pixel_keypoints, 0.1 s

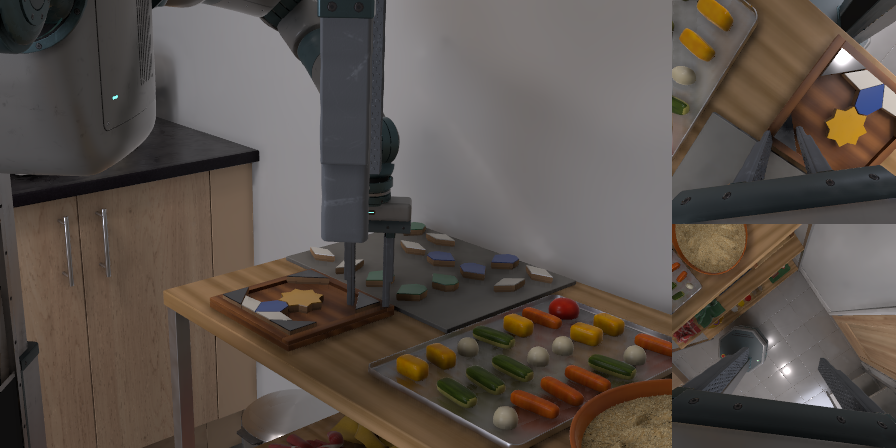R 11 -25 570, -1 95 32, -10 31 -94, 128. L 53 118 1533, -1 95 31, -100 -4 9, 45. Base. Camera 1487, 1 -95 -32

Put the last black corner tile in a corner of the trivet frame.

R521137500 L533503500509606500553608500 B500500500
